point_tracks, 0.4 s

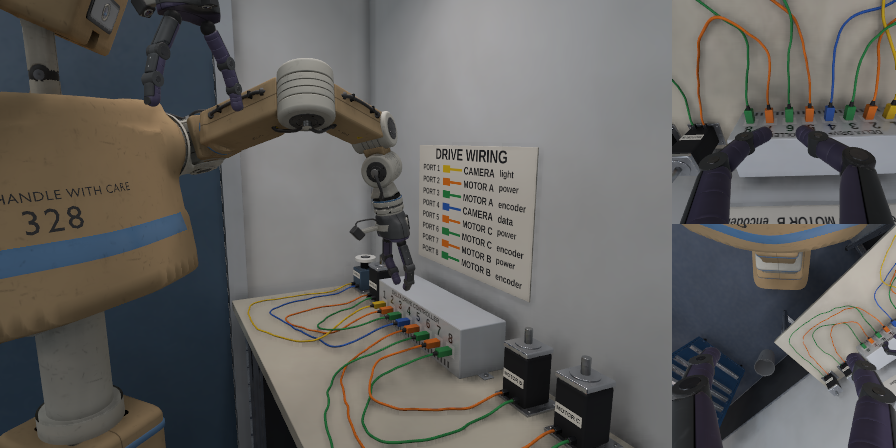R -172 -159 597, 7 99 16, 46 -17 87, 126, tips 0 -74 146, 0 74 147. L 134 117 977, 19 95 24, -35 -16 92, 24, tips 0 20 146, 0 -20 147. Base. Camera 1329, -2 -98 -18
0: (187.1, -4.6, 0.578)
1: (151.8, 92.5, 0.533)
2: (235.4, 99.8, 0.660)
3: (0.000, -0.074, 0.146)
4: (0.000, 0.074, 0.147)
10: (390.7, 224.2, 0.948)
11: (395.2, 276.9, 0.997)
12: (405.4, 282.5, 0.957)
13: (0.000, 0.020, 0.146)
14: (0.000, -0.020, 0.147)
base: (0.000, 0.000, 0.000)

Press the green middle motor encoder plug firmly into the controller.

0: (187.0, -4.7, 0.578)
1: (151.9, 92.4, 0.533)
2: (235.5, 99.7, 0.660)
10: (384.6, 214.7, 0.955)
11: (388.8, 267.5, 1.003)
12: (398.6, 272.9, 0.963)
